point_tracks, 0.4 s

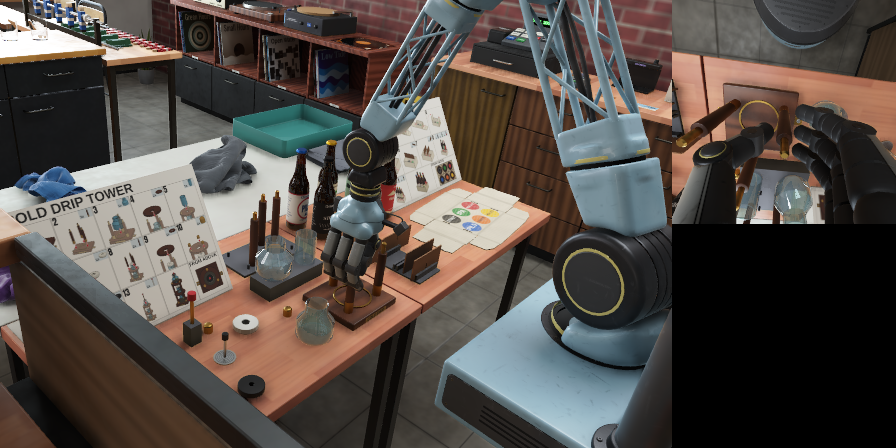R 37 100 1224, -10 88 46, -59 32 -74, 27, tips 0 -26 176, 30 23 178, 0 24 178, -30 23 178. Base. Camera 772, 10 -88 -46
0: (359.6, 219.9, 1.169)
1: (358.9, 266.2, 1.241)
2: (346.3, 274.5, 1.207)
3: (0.000, -0.026, 0.176)
4: (0.030, 0.023, 0.178)
5: (0.000, 0.024, 0.178)
6: (-0.030, 0.023, 0.178)
base: (0.000, 0.000, 0.000)

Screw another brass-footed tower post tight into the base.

0: (359.5, 220.0, 1.169)
1: (351.4, 265.5, 1.241)
2: (354.0, 275.4, 1.207)
3: (0.000, -0.022, 0.176)
4: (0.030, 0.018, 0.178)
5: (0.000, 0.020, 0.178)
6: (-0.030, 0.018, 0.178)
